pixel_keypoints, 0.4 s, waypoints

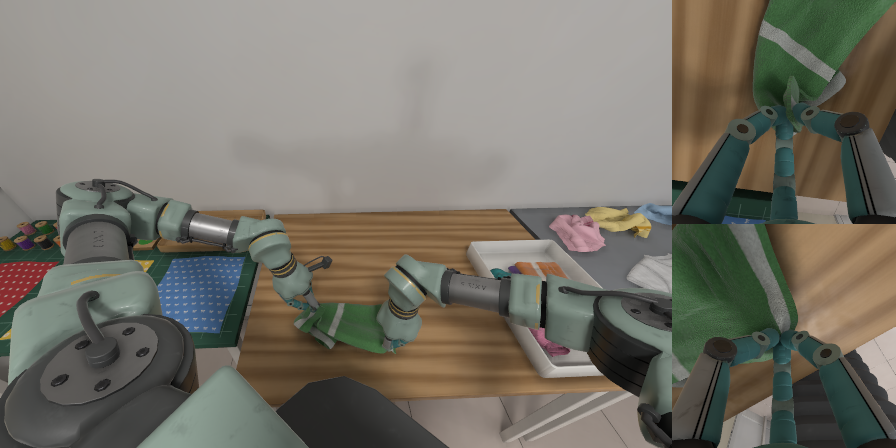R 137 287 610, 0 78 63, 36 58 -73, 0, tips 0 -14 147, 5 2 149, -5 0 148. L -72 208 654, 28 74 62, 70 29 -66, 2, tips 0 17 147, 5 0 148, -4 -2 149. Base. Head 37 39. Camera 1440, 0 -77 -63

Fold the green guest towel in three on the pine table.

R570623470556653490565676467t500519490i473486479m526487480 L454576500476623492467613508t500482491i473513479m527515479 B500500500 E500500
